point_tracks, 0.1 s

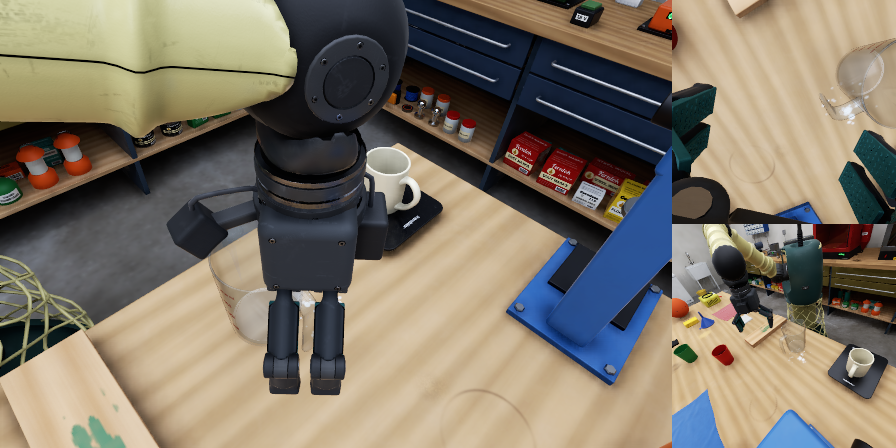R -23 78 357, -5 70 71, 0 -71 70, 112. Camera 544, 5 -70 -72
0: (309.2, 213.5, 0.271)
1: (304.0, 391.6, 0.311)
2: (311.3, 254.9, 0.403)

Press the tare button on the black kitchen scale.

0: (310.2, 210.7, 0.274)
1: (306.2, 362.0, 0.328)
2: (311.1, 268.7, 0.392)
